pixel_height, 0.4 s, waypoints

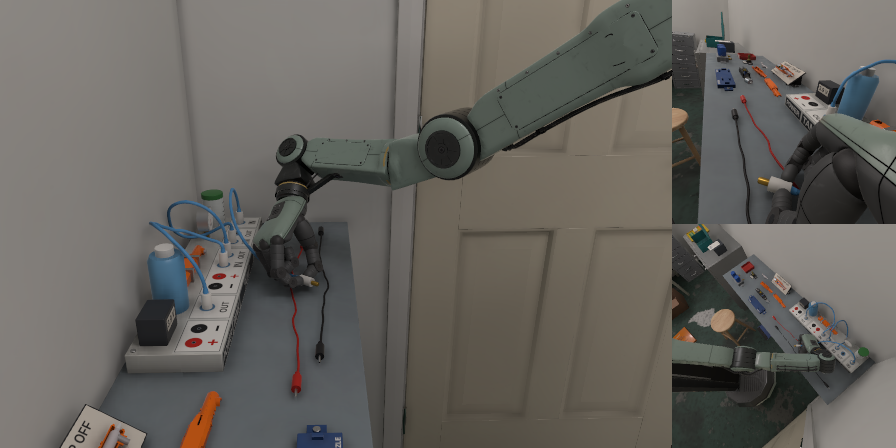R -60 458 851, 34 88 -33, -62 -6 -78, 1, tips 24 41 128, 25 68 130, 8 53 77, -13 50 68. Base. Camera 467, 0 37 93, 100 0 0

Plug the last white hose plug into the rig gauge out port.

R302270034509506513499t501519490i503482490m500501498r500501499 B500500500
